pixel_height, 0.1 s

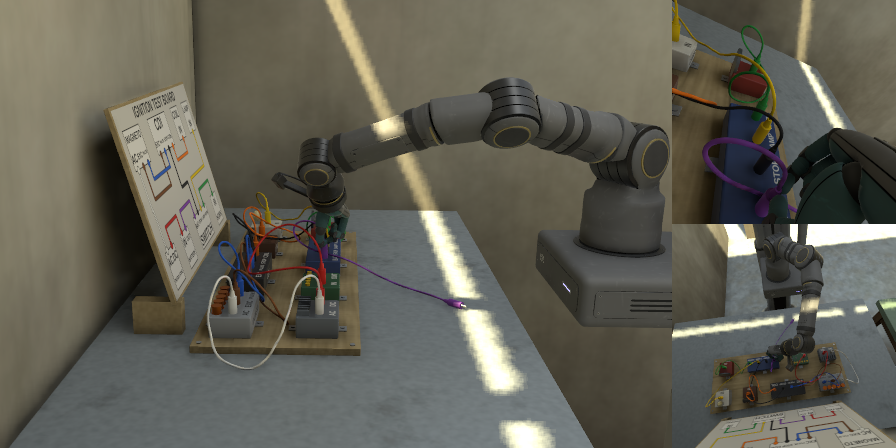R -13 403 1355, -20 97 13, 58 1 81, 0, tips 14 28 89, 16 44 90, 5 37 54. Base. Camera 470, 0 26 97, 100 -1 0

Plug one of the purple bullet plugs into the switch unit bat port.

R326246067500499500501t500499500i500501500m500500501 B500500500
